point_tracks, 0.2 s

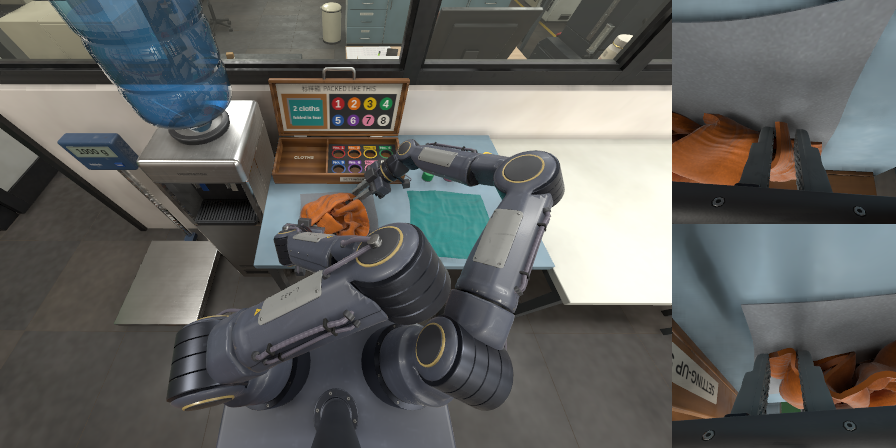R 71 -99 830, -66 45 60, 10 84 -53, 24. L -81 13 760, 9 -17 98, -99 -11 7, 18. Base. Head 0 58. Camera 1473, 0 -53 -85
0: (382.9, 174.4, 0.759)
1: (354.8, 189.4, 0.842)
2: (356.6, 199.3, 0.819)
10: (300.8, 235.7, 0.643)
11: (303.5, 226.5, 0.762)
12: (315.2, 227.9, 0.759)
base: (0.000, 0.000, 0.000)
head: (-0.001, 1.011)

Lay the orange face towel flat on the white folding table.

0: (382.9, 174.6, 0.758)
1: (355.0, 190.3, 0.840)
2: (356.5, 198.4, 0.821)
10: (300.5, 235.9, 0.643)
11: (304.4, 226.8, 0.762)
12: (314.2, 227.9, 0.760)
head: (-0.002, 1.011)
